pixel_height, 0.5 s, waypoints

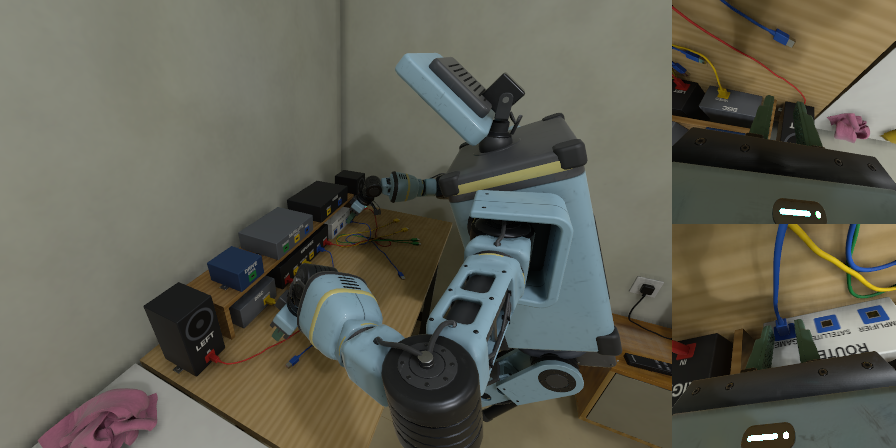R 58 669 1258, -45 86 23, -46 0 -89, 29. L -134 567 514, -44 87 23, -46 0 -89, 28. Base. Camera 706, -1 48 88, 100 1 0

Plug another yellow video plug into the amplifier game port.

R356213067499500499500 L281329138500500499500 B500500500
